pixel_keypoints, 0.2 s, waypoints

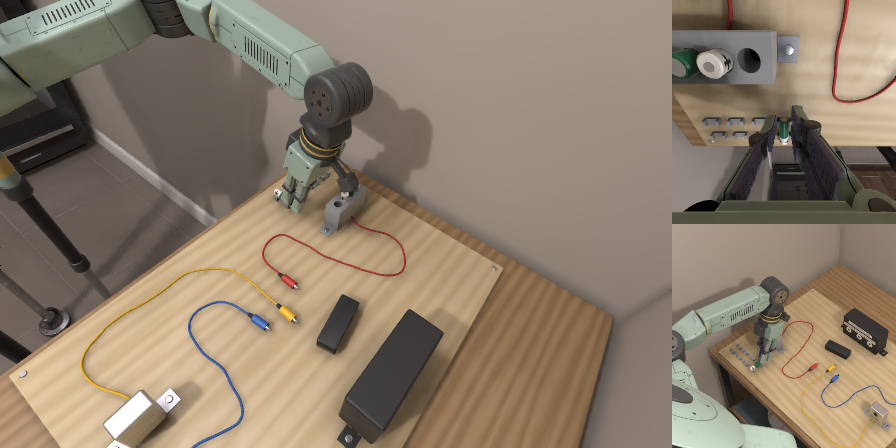R -70 -52 682, -30 48 83, -61 57 -55, 18. Base. Camera 530, 9 -64 -76

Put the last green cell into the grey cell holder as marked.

R476403520465455515455469519 B500500500
